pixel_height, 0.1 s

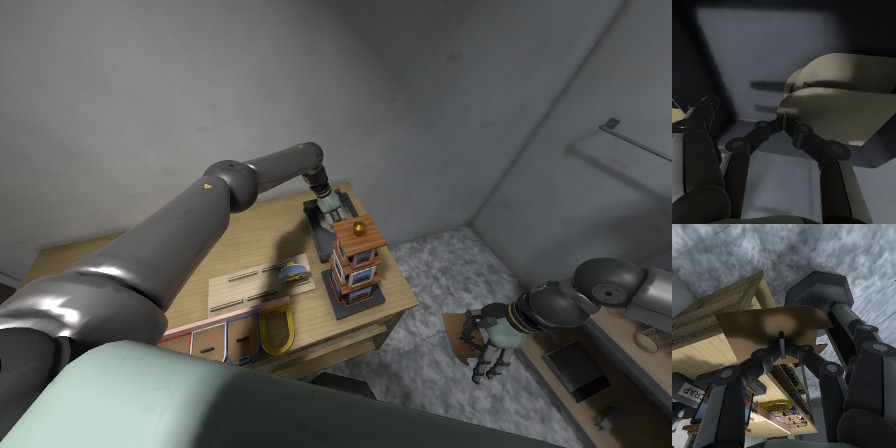R 336 620 142, -24 97 -1, 4 -1 -100, 0, tips 0 -11 143, 23 78 145, 0 6 146, -23 87 142. L 8 665 577, 34 94 -2, -26 11 96, 0, tips 0 9 144, 23 -78 144, 0 -6 146, -23 -89 140. Base. Head 11 50. Camera 742, 0 77 64, 100 0 0

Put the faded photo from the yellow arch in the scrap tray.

R468337122t500512494i500500500m500479488r500502499 L337222058501500500500t500481490i500500500m500529481r500500500 B500500500
